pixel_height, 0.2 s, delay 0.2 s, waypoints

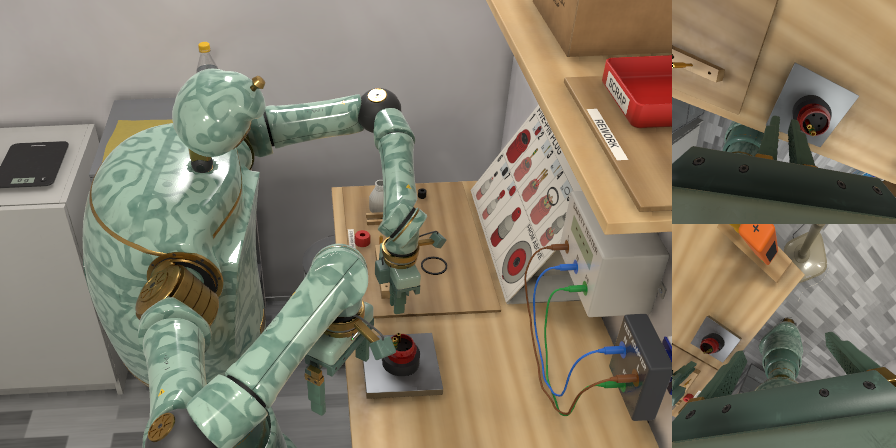R -10 904 757, 0 100 0, -55 0 -84, 110. L 101 1090 1102, -1 100 1, 26 1 -97, 14. Base. Camera 1216, -1 63 78, 100 2 0

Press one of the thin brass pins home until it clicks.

R340377312500500500500 L398321107499484499500 B500500500
